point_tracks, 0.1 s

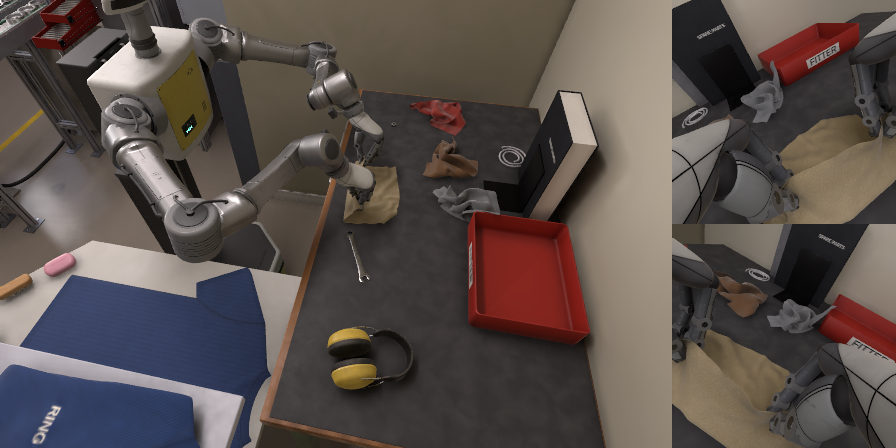R 60 -86 1115, -6 45 89, 99 10 2, 0, tips 18 45 134, 27 54 135, 7 53 136, -11 52 132. L 88 -198 1204, -13 74 66, -95 -29 14, 0, tips 17 -44 135, 26 -54 136, 7 -54 137, -11 -51 132. Base. Camera 1820, -1 -62 -78
0: (360.7, 169.0, 1.008)
1: (352.3, 192.7, 1.114)
2: (359.2, 193.4, 1.115)
3: (0.018, 0.045, 0.134)
4: (0.027, 0.054, 0.135)
5: (0.007, 0.053, 0.136)
6: (-0.011, 0.052, 0.132)
10: (370.6, 124.4, 1.124)
11: (360.3, 158.5, 1.205)
12: (366.5, 160.2, 1.202)
13: (0.017, -0.044, 0.135)
14: (0.026, -0.054, 0.136)
15: (0.007, -0.054, 0.137)
16: (-0.011, -0.051, 0.132)
base: (0.000, 0.000, 0.000)

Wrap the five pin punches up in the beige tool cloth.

0: (360.7, 168.9, 1.008)
1: (352.3, 192.7, 1.114)
2: (359.2, 193.4, 1.115)
3: (0.019, 0.057, 0.129)
4: (0.023, 0.044, 0.131)
5: (0.006, 0.047, 0.133)
10: (370.6, 124.4, 1.124)
11: (360.3, 158.4, 1.205)
12: (366.5, 160.1, 1.202)
13: (0.019, -0.059, 0.129)
14: (0.023, -0.044, 0.132)
15: (0.006, -0.047, 0.134)
16: (-0.011, -0.051, 0.131)
